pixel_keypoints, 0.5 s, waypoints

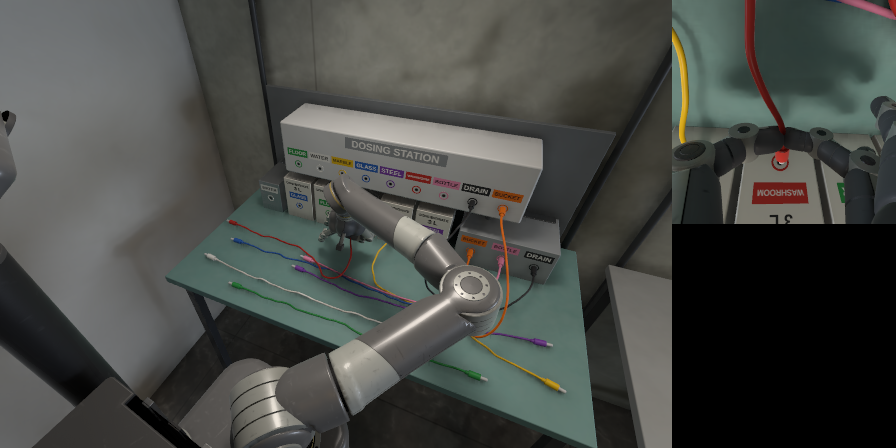R 50 43 1120, 11 43 90, -94 -24 23, 0, tips 0 -12 157, 30 95 177, 0 7 160, -30 95 176. Base. Camera 1648, -2 -76 -65

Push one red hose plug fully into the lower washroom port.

R513494521519519519513517519t500516489i500497501m500473480r500497501 B500500500
